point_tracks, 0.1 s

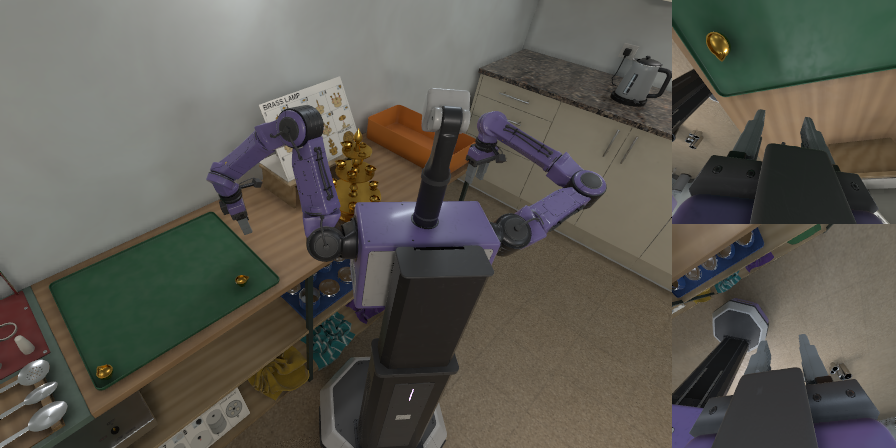R 496 -167 1420, -4 75 66, 88 -29 38, 42. L -299 1 1311, 16 68 72, -34 -64 69, 53. Base. Camera 1832, 4 -74 -67
0: (483.1, 147.1, 1.341)
1: (466.9, 178.6, 1.408)
2: (479.8, 174.3, 1.432)
10: (231.9, 197.0, 1.225)
11: (242.5, 216.4, 1.336)
12: (246.6, 230.6, 1.286)
base: (0.000, 0.000, 0.000)

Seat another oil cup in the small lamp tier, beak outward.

0: (483.1, 147.2, 1.341)
1: (466.9, 178.6, 1.408)
2: (479.8, 174.3, 1.432)
10: (226.8, 222.7, 1.197)
11: (237.3, 240.6, 1.308)
12: (242.4, 255.6, 1.259)
